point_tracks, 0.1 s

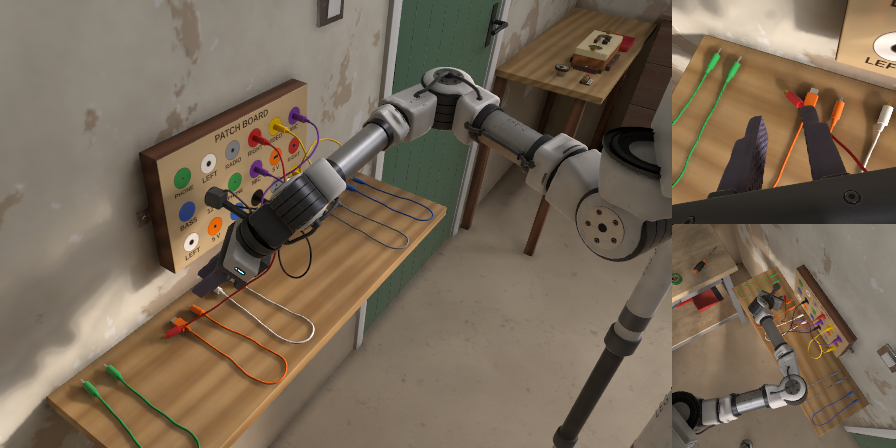R -212 92 891, -71 55 45, 3 -61 79, 29. Base. Camera 1608, 5 -79 -61
0: (251.0, 240.3, 0.837)
1: (199.9, 290.7, 0.871)
2: (206.6, 269.8, 0.910)
base: (0.000, 0.000, 0.000)

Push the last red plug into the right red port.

0: (242.0, 259.0, 0.849)
1: (192.4, 310.7, 0.879)
2: (197.5, 289.2, 0.918)
